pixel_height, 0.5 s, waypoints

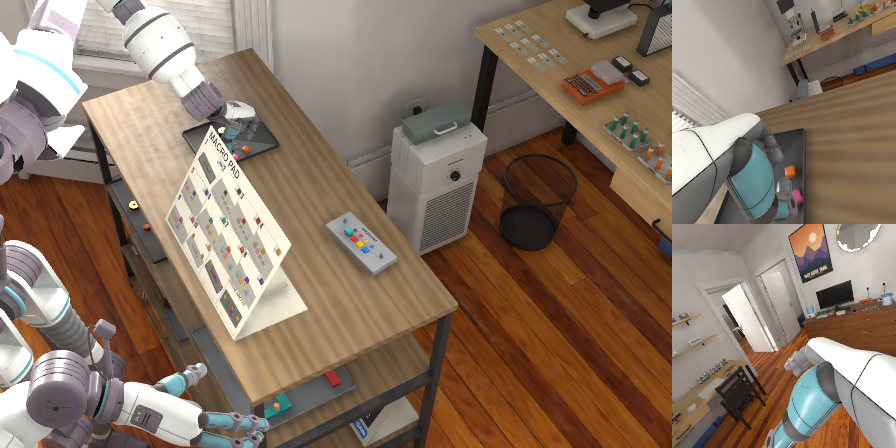R -139 1190 678, 60 58 55, 69 -4 -72, 119, tips 21 -14 152, 30 130 154, 6 130 155. L -218 1669 1739, -1 100 -3, -54 -3 -84, 15, tips 24 -33 133, 26 -83 135, 9 -54 93. Base. Camera 1702, 2 75 66, 100 -2 0

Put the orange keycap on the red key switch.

R225399511t500500500 L241145027501500500501m499499499 B500500500
